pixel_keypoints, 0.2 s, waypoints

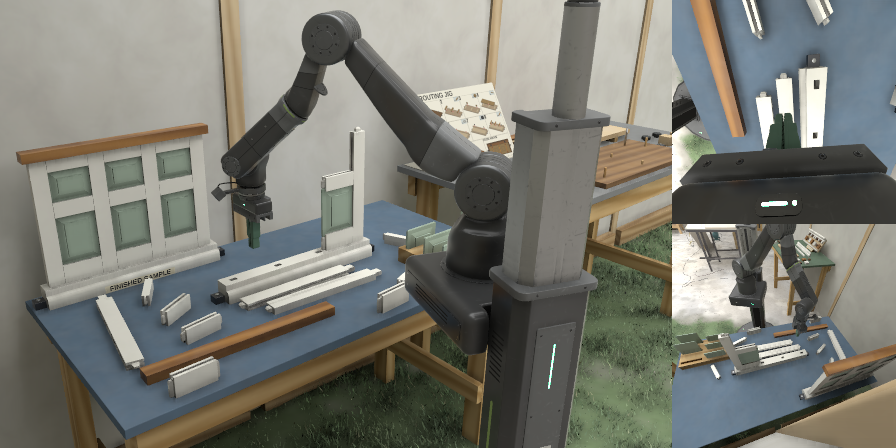R -203 46 1649, 0 93 36, -62 -29 73, 1. Base. Camera 821, 0 -93 -37

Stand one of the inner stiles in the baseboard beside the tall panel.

R415470504423543496412532511
